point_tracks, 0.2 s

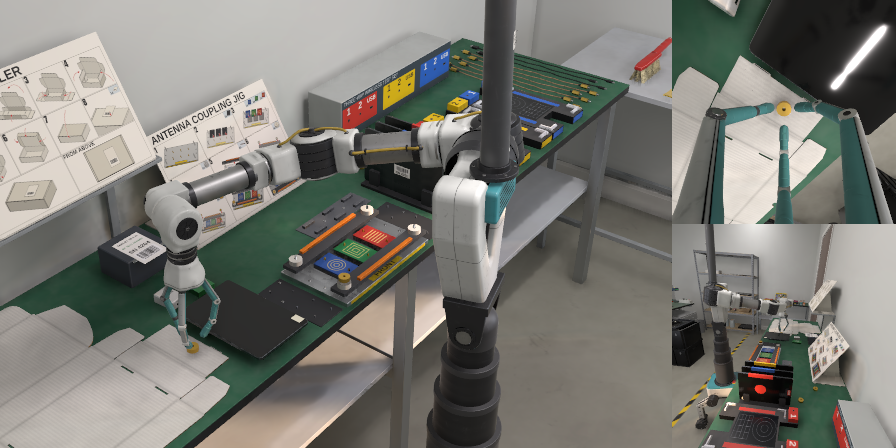R -306 236 2065, 1 83 55, 83 30 -47, 36, tips 0 -24 200, 21 13 200, -21 12 200. Base. Camera 1368, 0 -84 -55
0: (185.1, 289.4, 1.999)
1: (180.3, 330.0, 2.078)
2: (200.5, 339.4, 2.052)
3: (0.000, -0.024, 0.200)
4: (0.021, 0.013, 0.200)
5: (-0.021, 0.012, 0.200)
base: (0.000, 0.000, 0.000)

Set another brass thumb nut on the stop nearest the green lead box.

0: (186.4, 298.6, 2.012)
1: (181.5, 338.6, 2.091)
2: (201.5, 348.1, 2.065)
3: (0.000, -0.023, 0.200)
4: (0.022, 0.013, 0.200)
5: (-0.022, 0.013, 0.200)
